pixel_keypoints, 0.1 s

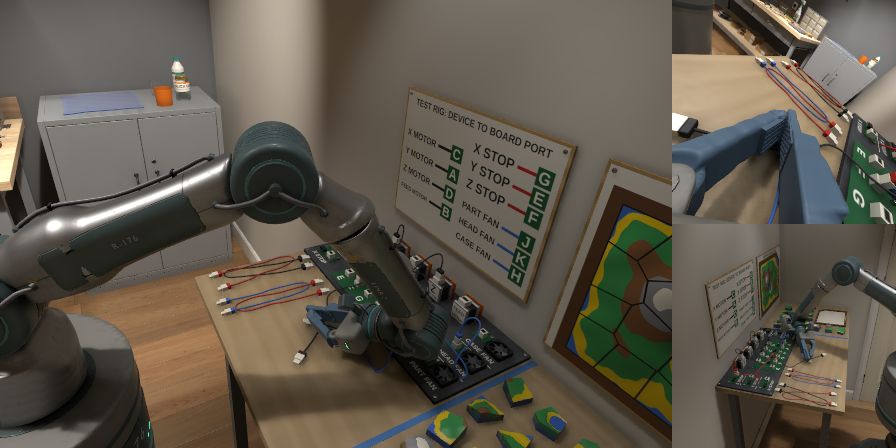R -48 183 900, -78 2 62, 50 -58 65, 0. Base. Camera 628, 5 -87 -49

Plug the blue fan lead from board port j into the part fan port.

R524645502473641502478631502 B500500500
